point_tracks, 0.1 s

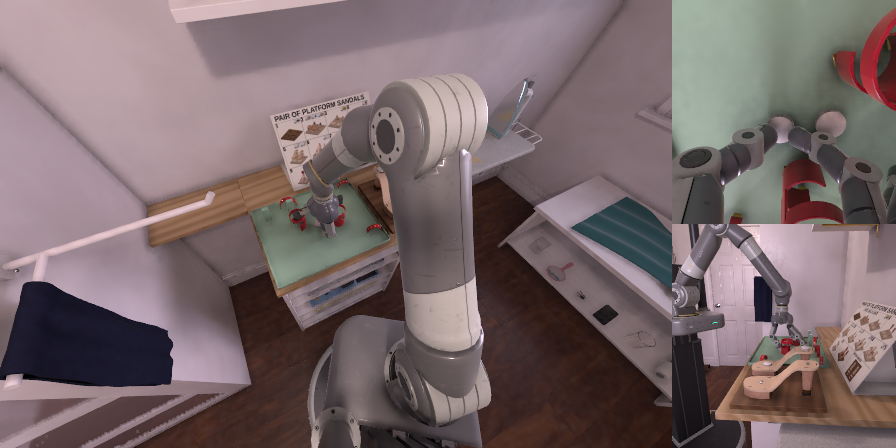R -39 18 869, 0 57 82, -41 -75 52, 9, tips 0 -19 175, 30 119 162, 0 14 177, -30 118 163. Camera 757, 0 -57 -82
0: (322.9, 207.3, 0.770)
1: (325.8, 230.9, 0.861)
2: (322.8, 224.8, 0.876)
3: (0.000, -0.019, 0.175)
4: (0.030, 0.119, 0.162)
5: (0.000, 0.014, 0.177)
6: (-0.030, 0.118, 0.163)

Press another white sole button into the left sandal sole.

0: (322.8, 207.1, 0.769)
1: (325.3, 229.8, 0.863)
2: (323.2, 225.6, 0.873)
3: (0.000, -0.016, 0.174)
4: (0.030, 0.112, 0.167)
5: (0.000, 0.009, 0.175)
6: (-0.030, 0.113, 0.167)
